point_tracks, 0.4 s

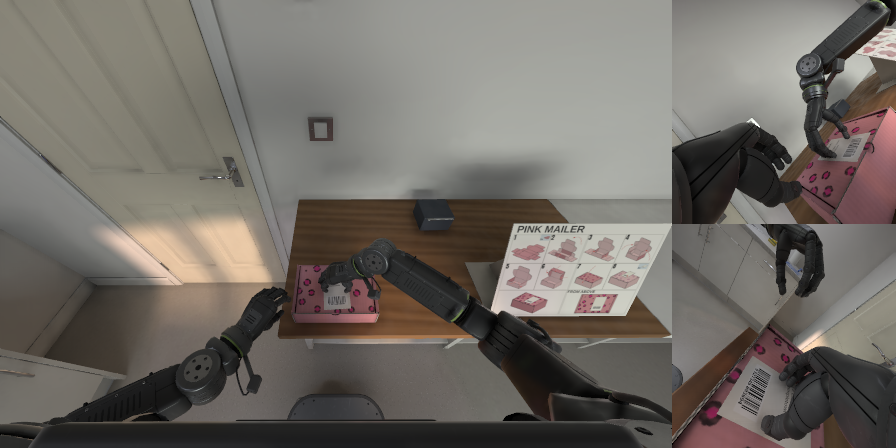R 1 191 655, -3 66 75, -100 -8 4, 46, tips 13 10 104, 18 68 105, 3 68 105, -11 69 102, -23 71 91. L -130 202 552, 31 11 95, -39 92 2, 23, tips 13 -21 105, 18 -57 106, 3 -57 105, -10 -57 102, -23 -58 92. Base. Head 0 49. Camera 1569, 0 -66 -75
0: (336.4, 267.7, 0.565)
1: (346.4, 289.5, 0.654)
2: (324.1, 287.4, 0.657)
3: (0.013, 0.010, 0.104)
4: (0.018, 0.068, 0.105)
5: (0.003, 0.068, 0.105)
6: (-0.011, 0.069, 0.102)
7: (-0.023, 0.071, 0.091)
10: (250.0, 319.2, 0.439)
11: (279.0, 312.9, 0.552)
12: (285.7, 297.0, 0.552)
13: (0.013, -0.021, 0.105)
14: (0.018, -0.057, 0.106)
15: (0.003, -0.057, 0.105)
16: (-0.010, -0.057, 0.102)
17: (-0.023, -0.058, 0.092)
base: (0.000, 0.000, 0.000)
head: (-0.001, 0.852)

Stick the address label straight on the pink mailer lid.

0: (344.6, 271.3, 0.550)
1: (353.4, 293.2, 0.639)
2: (330.7, 290.9, 0.641)
3: (0.012, 0.011, 0.104)
5: (0.003, 0.068, 0.106)
10: (250.0, 318.6, 0.440)
11: (279.0, 312.5, 0.554)
12: (285.7, 296.6, 0.553)
13: (0.013, -0.022, 0.105)
14: (0.017, -0.057, 0.106)
15: (0.003, -0.058, 0.105)
17: (-0.024, -0.059, 0.092)
